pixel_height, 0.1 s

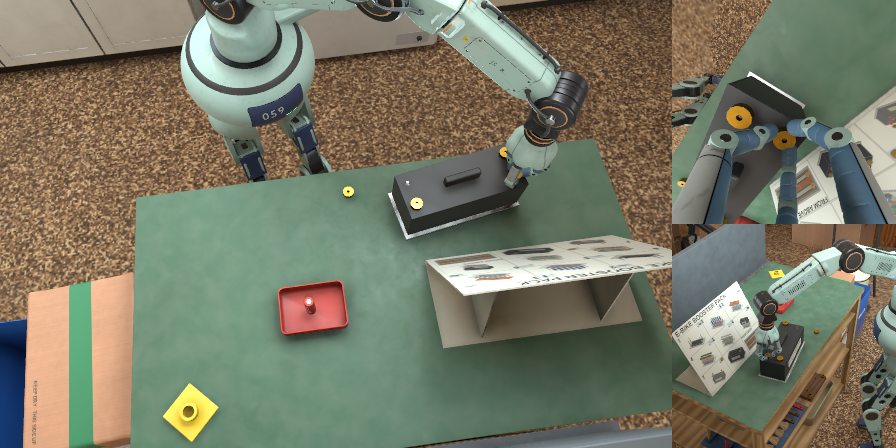R 352 981 531, 0 100 0, 33 0 -94, 18, tips 0 -16 145, 17 3 145, -11 14 145. Base. Camera 1097, -3 92 39, 100 3 0

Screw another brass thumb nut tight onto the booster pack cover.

R515172116500536500485t500514493i474499487m515480488 B500500500
